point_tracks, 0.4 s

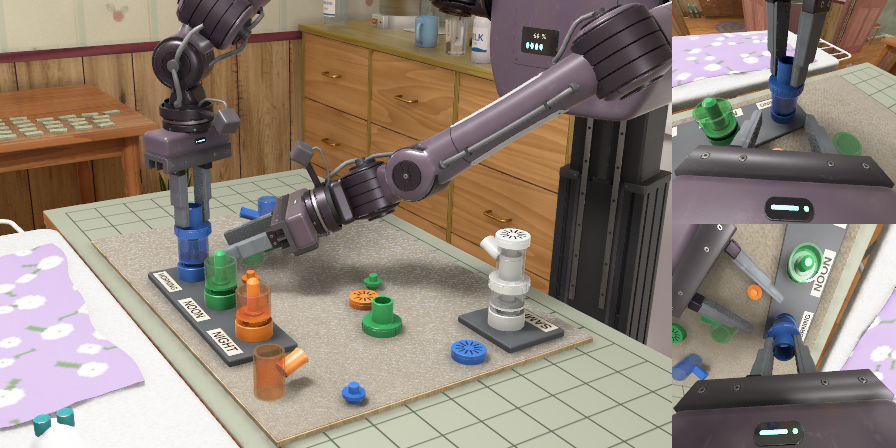R -195 -14 1189, -1 94 35, -65 26 -71, 25. L -144 29 1204, -92 36 14, 1 -35 94, 58. Base. Camera 1371, 1 -94 -35
0: (186.5, 126.7, 1.147)
1: (203.7, 208.9, 1.205)
2: (178.2, 217.2, 1.173)
10: (310.6, 212.9, 1.187)
11: (233.8, 234.2, 1.241)
12: (226.9, 255.2, 1.168)
base: (0.000, 0.000, 0.000)

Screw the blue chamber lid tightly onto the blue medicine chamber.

0: (186.7, 130.9, 1.149)
1: (202.3, 213.3, 1.204)
2: (180.1, 220.7, 1.176)
10: (310.7, 212.9, 1.188)
11: (233.9, 234.2, 1.241)
12: (227.0, 255.2, 1.168)
